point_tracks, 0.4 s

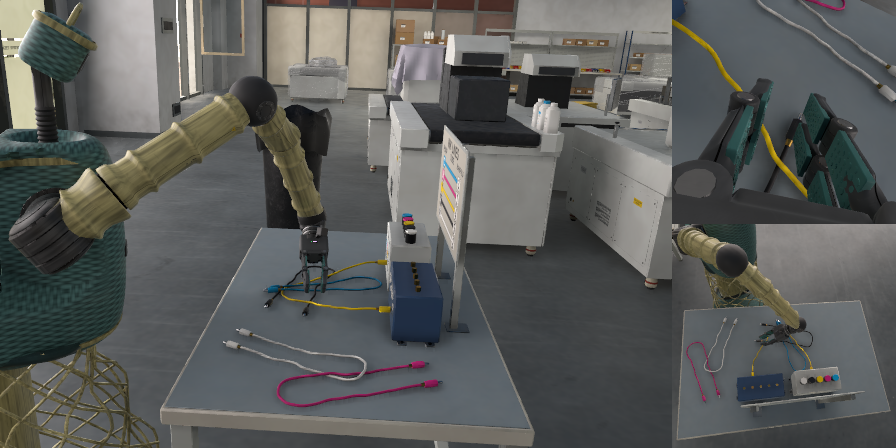R -57 161 1624, 6 80 -59, -99 -1 -11, 32. Base. Camera 726, 3 -95 -30
0: (312.6, 245.7, 1.696)
1: (323.8, 281.8, 1.627)
2: (305.0, 281.9, 1.622)
base: (0.000, 0.000, 0.000)

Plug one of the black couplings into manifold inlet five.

0: (311.6, 256.3, 1.700)
1: (316.9, 291.6, 1.621)
2: (298.1, 290.6, 1.624)
